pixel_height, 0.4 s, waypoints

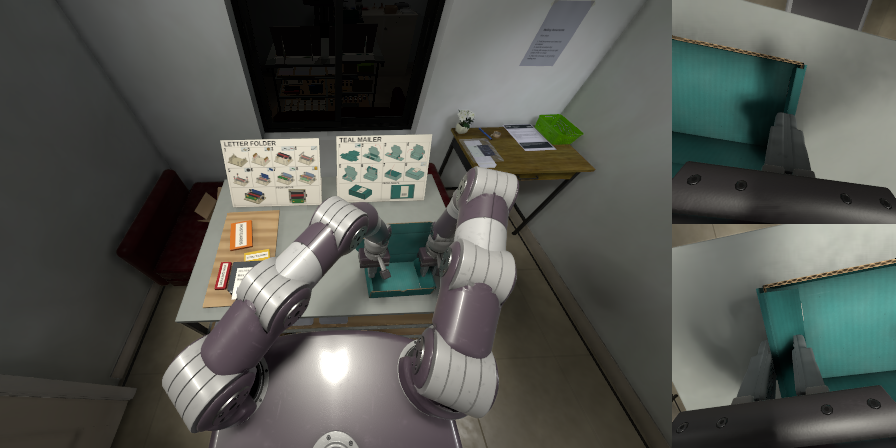R 336 815 400, 5 99 -11, -100 5 -7, 22. L 126 793 386, 2 100 -9, -100 2 -7, 0. Base. Camera 871, 0 80 61, 100 0 0

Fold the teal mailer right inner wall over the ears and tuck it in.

R427271054500500499478 L370273071499499500501 B500500500
